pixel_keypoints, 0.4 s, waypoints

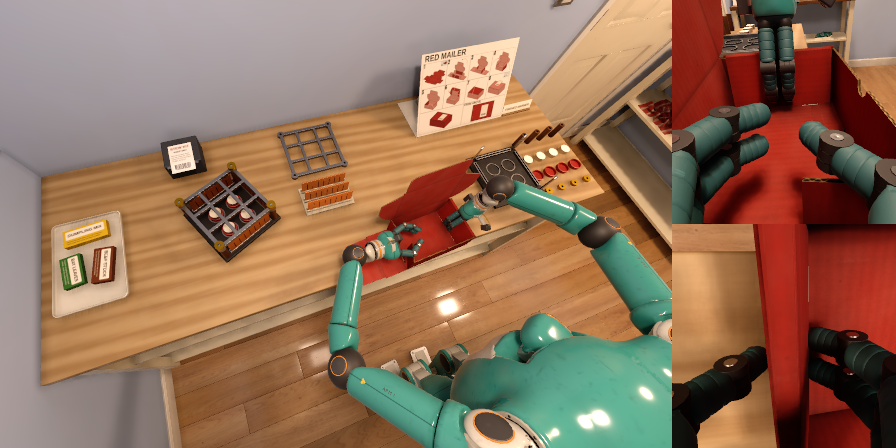R 417 -1 1074, -22 43 87, -90 26 -35, 22, tips 0 -18 144, 12 22 146, -12 22 146. L 263 40 985, 89 -24 39, 34 91 -23, 18, tips 0 19 145, 12 -17 146, -12 -17 146. Base. Camera 974, 8 -40 -91

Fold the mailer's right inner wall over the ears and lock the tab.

R641471505620496498615498501t500512496i500485495m500486496 L548534507582529505576509507t500503501i500500500m500500500 B500500500
